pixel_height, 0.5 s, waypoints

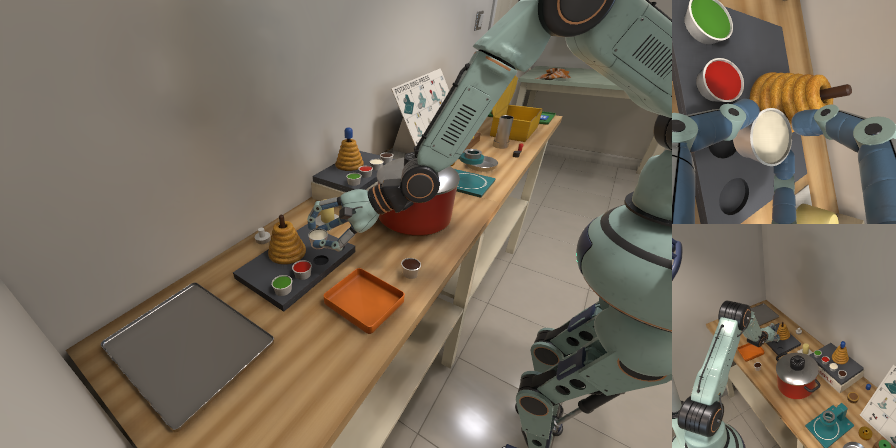R -64 436 633, -85 51 10, -16 -43 89, 34, tips 0 -30 146, 13 8 141, -26 15 147. Base. Camera 545, -3 55 83, 100 5 0

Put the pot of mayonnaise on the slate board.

R317235094500500500484t500511496i499500500m511486494
